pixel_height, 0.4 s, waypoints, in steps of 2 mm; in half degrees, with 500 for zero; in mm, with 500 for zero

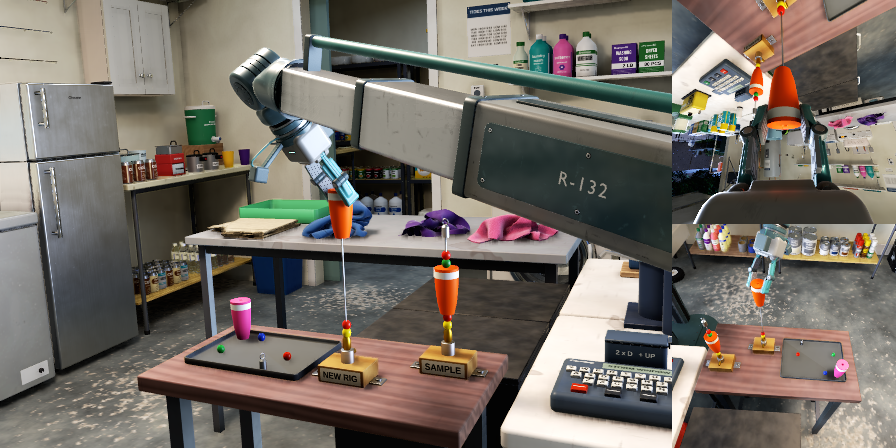R -1 130 1082, 48 82 32, -55 -1 83, 39. Camera 1229, -1 16 99, 100 5 0

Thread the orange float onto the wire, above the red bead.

R341241509500500500494
